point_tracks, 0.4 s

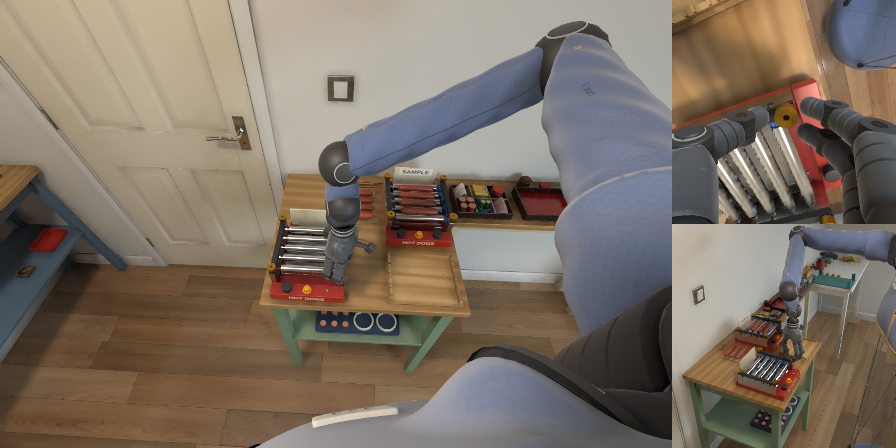R 17 124 865, 1 62 78, -45 70 -55, 30, tips 0 -27 177, 15 25 178, -15 25 178. Base. Head -19 51. Camera 873, 0 -63 -78
0: (341.4, 242.3, 0.772)
1: (344.9, 259.9, 0.879)
2: (337.0, 273.7, 0.852)
3: (0.000, -0.027, 0.177)
4: (0.015, 0.025, 0.178)
5: (-0.015, 0.025, 0.178)
base: (0.000, 0.000, 0.000)
head: (-0.333, 0.887)

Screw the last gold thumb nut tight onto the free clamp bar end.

0: (340.7, 242.8, 0.771)
1: (337.6, 259.9, 0.879)
2: (343.3, 274.5, 0.850)
4: (0.015, 0.026, 0.178)
5: (-0.015, 0.026, 0.178)
base: (0.000, 0.000, 0.001)
